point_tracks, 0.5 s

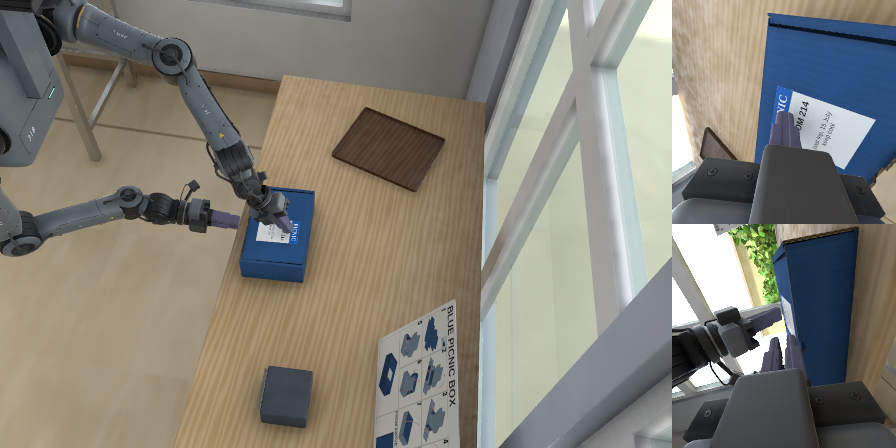R -280 -5 1742, 98 18 10, -19 55 81, 9. L -133 8 1741, 46 55 70, -88 19 43, 0. Base. Camera 2324, 4 -57 -82
0: (190.1, 213.1, 1.730)
1: (234.0, 218.2, 1.730)
2: (233.4, 224.0, 1.753)
10: (263.1, 201.2, 1.657)
11: (283.6, 226.7, 1.745)
12: (289.7, 225.4, 1.737)
base: (0.000, 0.000, 0.000)

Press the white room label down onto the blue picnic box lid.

0: (168.2, 231.3, 1.658)
1: (214.2, 231.3, 1.637)
2: (213.3, 247.3, 1.703)
10: (252.7, 203.2, 1.669)
11: (273.5, 228.5, 1.757)
12: (279.6, 227.1, 1.748)
